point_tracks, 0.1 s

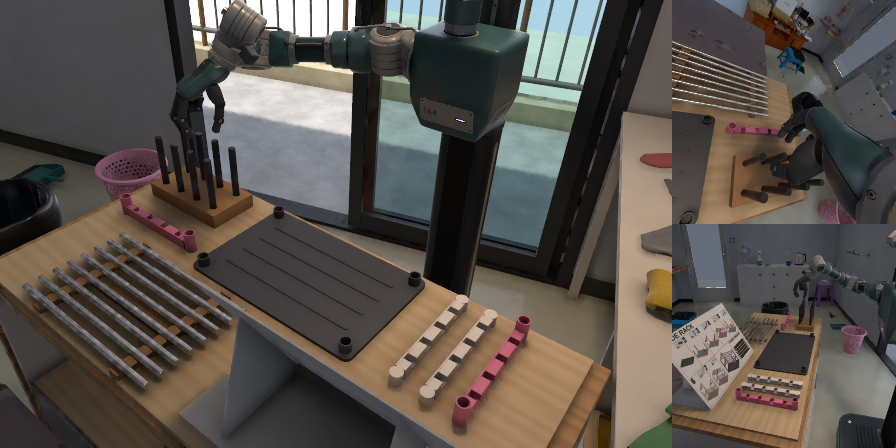R -272 -194 1160, -2 82 58, -92 21 -33, 37, tips 15 21 124, 24 73 125, 6 73 125, -10 41 66, -21 39 60. Base. Camera 1536, 2 -82 -58
0: (194.3, 70.5, 1.091)
1: (215.5, 125.6, 1.170)
2: (187.5, 129.9, 1.151)
3: (0.015, 0.021, 0.124)
4: (0.024, 0.073, 0.125)
5: (0.006, 0.073, 0.125)
6: (-0.010, 0.041, 0.066)
7: (-0.021, 0.039, 0.060)
base: (0.000, 0.000, 0.000)

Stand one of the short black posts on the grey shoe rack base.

0: (195.7, 85.2, 1.109)
1: (216.6, 138.5, 1.188)
2: (188.9, 143.0, 1.169)
